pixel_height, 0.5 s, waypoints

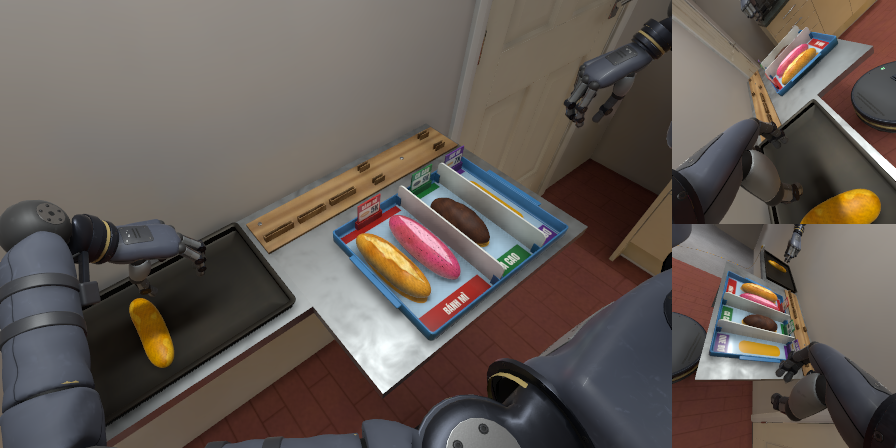R 482 486 687, 0 100 0, -99 0 -11, 24, tips 15 27 124, 24 66 126, 7 66 125, -10 40 65, -21 39 59. L -286 552 371, -4 100 6, -82 0 -57, 62, tips 15 -8 124, 23 -86 125, 6 -86 126, -10 -40 66, -21 -39 60. Base. Camera 672, -3 75 66, 100 4 0

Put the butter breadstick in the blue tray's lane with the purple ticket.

R587116186 L135312079499501500501t500500500i501500500
